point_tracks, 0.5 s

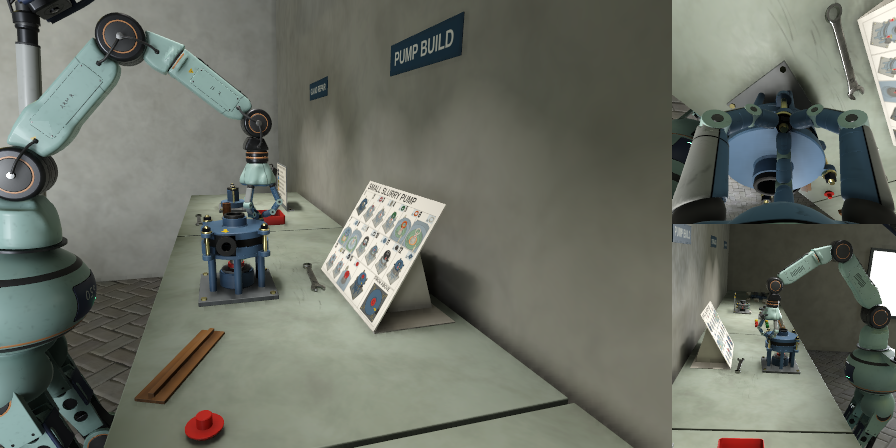R -212 -19 1156, -1 97 22, 66 17 -73, 16, tips 0 -16 133, 13 8 133, -15 8 133. Base. Camera 1258, 1 -98 -22
0: (256.7, 172.5, 1.129)
1: (254.8, 215.0, 1.169)
2: (261.7, 217.1, 1.143)
3: (0.000, -0.016, 0.133)
4: (0.013, 0.008, 0.133)
5: (-0.015, 0.008, 0.133)
base: (0.000, 0.000, 0.000)

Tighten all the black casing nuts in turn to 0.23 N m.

0: (256.7, 172.5, 1.129)
1: (256.3, 215.5, 1.163)
2: (260.1, 216.6, 1.149)
3: (0.000, 0.002, 0.120)
4: (-0.010, -0.006, 0.111)
5: (0.009, -0.005, 0.112)
